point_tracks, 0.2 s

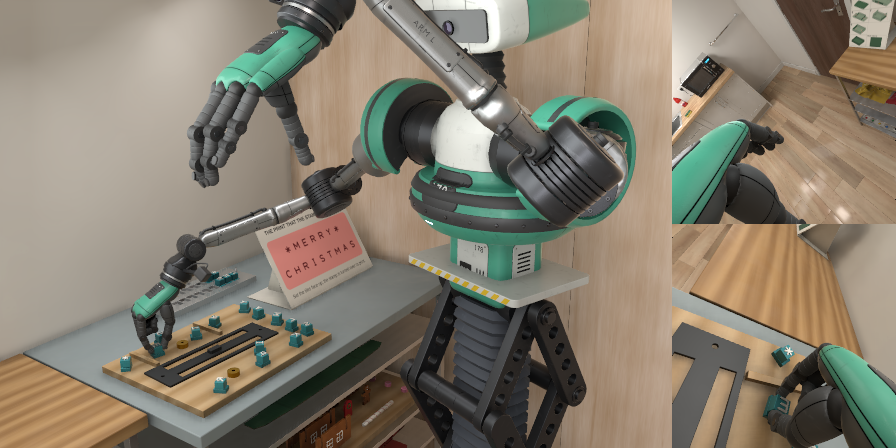R -383 260 1533, 3 96 29, -83 19 -52, 5, tips 15 32 124, 16 59 125, 7 44 65, -10 41 58, -21 40 53. L -82 -63 734, 3 95 30, 84 -19 51, 96, tips 15 12 123, 21 -106 124, 4 -106 125, -13 -107 122, -28 -104 102. Base. Camera 728, -3 -96 -29
0: (149.3, 292.5, 1.498)
1: (161.0, 343.1, 1.540)
2: (149.9, 346.2, 1.527)
3: (0.015, 0.032, 0.124)
4: (0.016, 0.059, 0.125)
5: (0.007, 0.044, 0.065)
6: (-0.010, 0.041, 0.058)
7: (-0.021, 0.040, 0.053)
10: (246.3, 40.6, 0.699)
11: (303.5, 153.6, 0.764)
12: (201.4, 169.9, 0.705)
13: (0.015, 0.012, 0.123)
14: (0.021, -0.106, 0.124)
15: (0.004, -0.106, 0.125)
16: (-0.013, -0.107, 0.122)
17: (-0.028, -0.104, 0.102)
base: (0.000, 0.000, 0.000)

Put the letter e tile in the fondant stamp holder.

0: (148.2, 280.4, 1.495)
1: (159.0, 331.7, 1.535)
2: (149.9, 334.1, 1.525)
3: (0.016, 0.047, 0.119)
4: (0.018, 0.045, 0.119)
5: (0.007, 0.043, 0.065)
6: (-0.010, 0.041, 0.057)
7: (-0.021, 0.040, 0.052)
